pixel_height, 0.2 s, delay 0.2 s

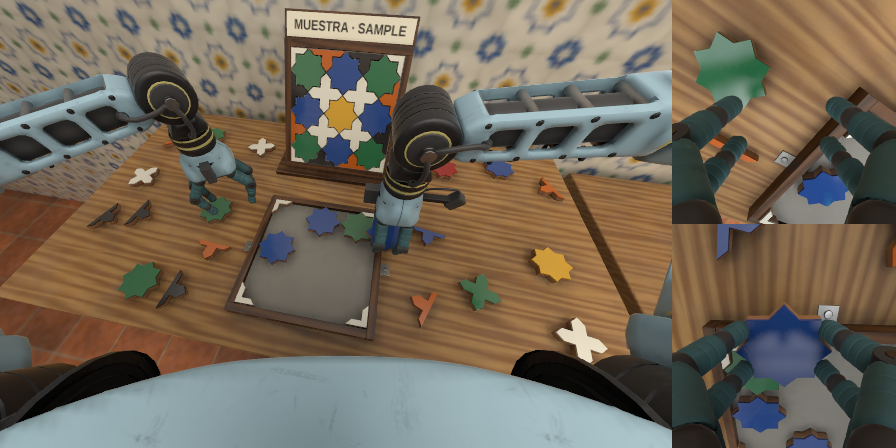R 97 371 218, 1 100 0, -14 0 -99, 50, tips 19 -33 131, 19 33 131, -19 33 131, -19 -33 131. L -224 374 306, 1 100 0, 93 -1 37, 62, tips 19 39 131, 19 -39 131, -19 -40 131, -19 39 131. Base. Head 0 57. Camera 440, 0 84 54, 100 0 0

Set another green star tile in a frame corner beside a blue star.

R353252056499504501485t500508499i500486497m500486497r500513497 L209200043500477501501t500500500i500499500m500500500r500500500 B500500500 E499500
